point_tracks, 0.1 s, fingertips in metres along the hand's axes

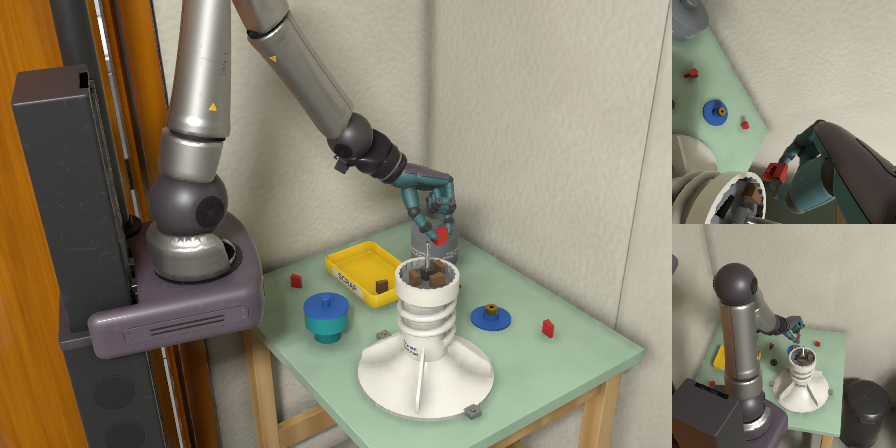R 181 11 1327, 36 93 6, 81 -34 47, 9, tips 15 30 124, 15 64 125, 7 45 62, -10 43 56, -22 42 51. Base. Camera 1577, -4 -87 -48
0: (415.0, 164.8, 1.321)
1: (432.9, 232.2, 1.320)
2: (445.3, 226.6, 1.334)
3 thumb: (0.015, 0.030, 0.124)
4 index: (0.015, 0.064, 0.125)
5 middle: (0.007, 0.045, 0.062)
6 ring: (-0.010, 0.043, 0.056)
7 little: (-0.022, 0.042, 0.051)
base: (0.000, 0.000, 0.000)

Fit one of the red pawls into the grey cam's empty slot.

0: (395.7, 174.1, 1.307)
1: (412.1, 242.3, 1.307)
2: (421.3, 238.9, 1.317)
3 thumb: (0.016, 0.048, 0.118)
4 index: (0.018, 0.046, 0.119)
5 middle: (0.007, 0.044, 0.063)
7 little: (-0.021, 0.042, 0.051)
